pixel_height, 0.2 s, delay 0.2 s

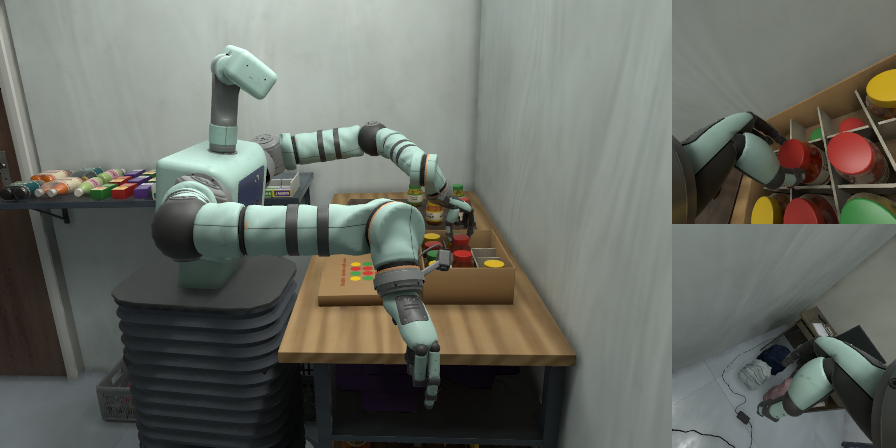R 90 404 578, 0 100 1, 16 1 -99, 38, tips 12 5 104, 13 73 105, 5 37 62. L 285 443 1227, 0 100 0, -91 0 -42, 24, tips 13 -15 104, 12 -65 105, 5 -38 53. Base. Camera 546, -1 31 95, 100 4 0

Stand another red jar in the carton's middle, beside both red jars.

R419382142500500500501t500500500i500499500m500500500 L459241088500500500485t502481496i502519496m500500501 B500500500
